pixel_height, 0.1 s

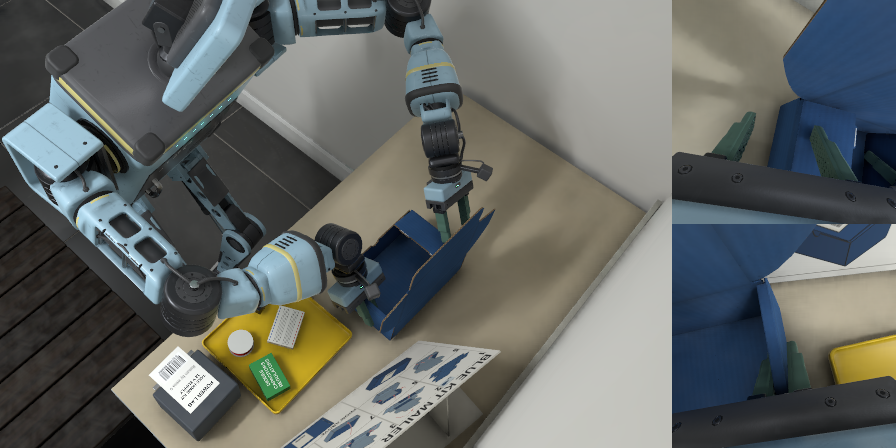R 117 1307 563, 36 86 -35, -69 -1 -73, 9. L 299 1237 741, 25 80 -54, -66 -27 -71, 67. Base. Camera 1330, 3 86 52, 100 -3 0

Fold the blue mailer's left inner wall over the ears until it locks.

R370320011496498497493 L452234082498500503492 B500500500
